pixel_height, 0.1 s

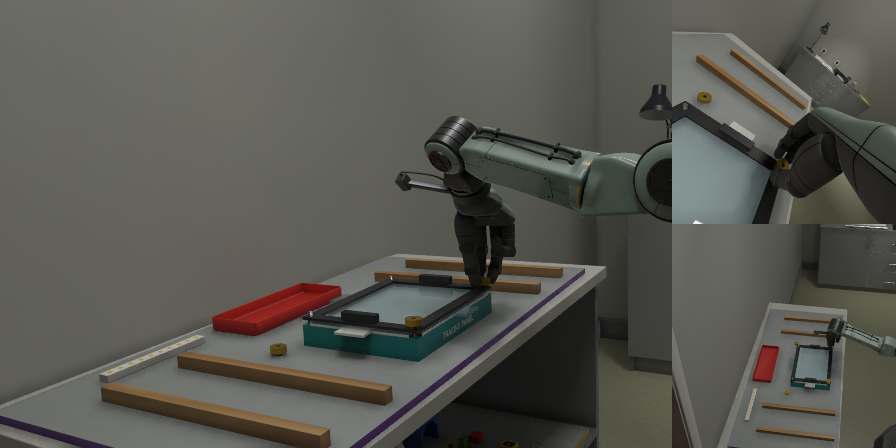R 230 290 1260, 0 100 0, 57 0 82, 17, tips 21 38 148, 31 73 150, 8 76 149, -14 49 79. Base. Camera 370, -1 15 99, 100 6 0

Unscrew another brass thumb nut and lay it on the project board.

R481274079500460501483t500515495i499492497m499492497r500500497 B500500500
